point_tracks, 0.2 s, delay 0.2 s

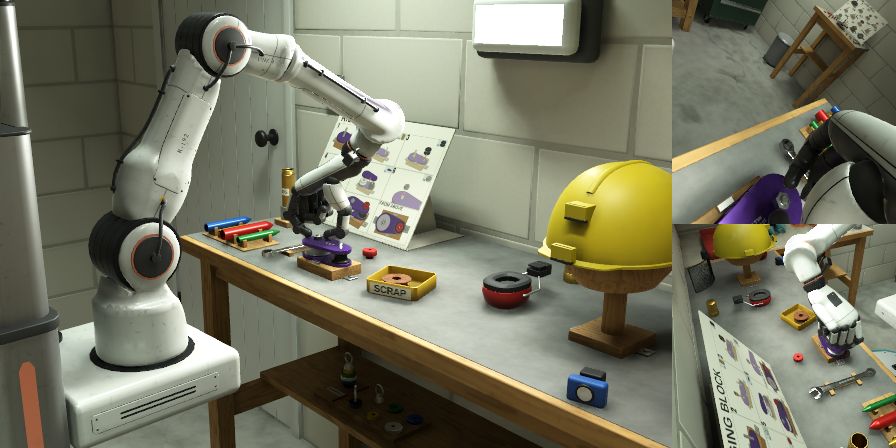R -37 33 1689, 2 96 28, -90 -11 42, 14, tips 25 42 155, 25 91 156, 9 62 105, -14 57 94, -30 56 84. Base. Camera 533, -1 -96 -26
0: (316.3, 183.9, 1.655)
1: (324.7, 239.5, 1.682)
2: (310.7, 237.7, 1.696)
3: (0.025, 0.042, 0.155)
4: (0.025, 0.091, 0.156)
5: (0.009, 0.062, 0.105)
6: (-0.014, 0.057, 0.094)
7: (-0.030, 0.056, 0.084)
base: (0.000, 0.000, 0.000)

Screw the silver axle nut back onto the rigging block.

0: (317.3, 184.2, 1.657)
1: (323.1, 239.5, 1.686)
2: (312.4, 238.8, 1.691)
3: (0.024, 0.047, 0.155)
4: (0.026, 0.081, 0.156)
5: (0.008, 0.062, 0.105)
